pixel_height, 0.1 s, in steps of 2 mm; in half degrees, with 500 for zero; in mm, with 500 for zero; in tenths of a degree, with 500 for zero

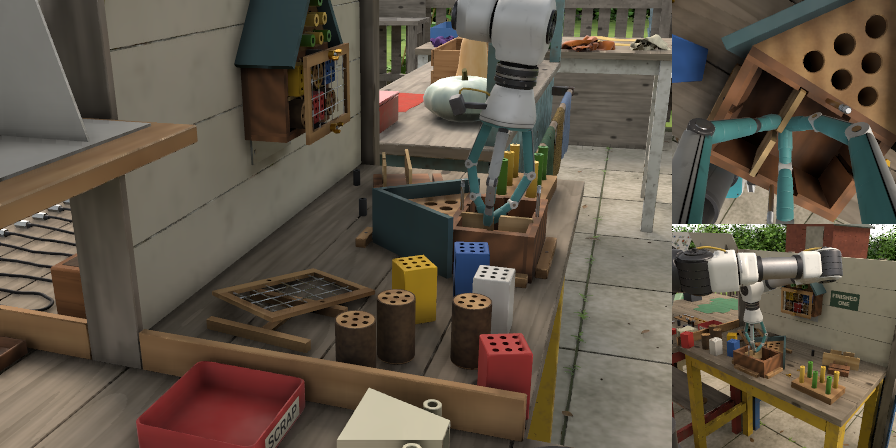R 226 388 1106, -13 99 2, 33 3 94, 1, tips 0 -9 198, 4 4 198, -4 4 198. Base. Camera 1310, -1 34 94, 100 2 0

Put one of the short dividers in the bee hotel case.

R488221457500500500516t500518493i481487490m519487490 B500500500
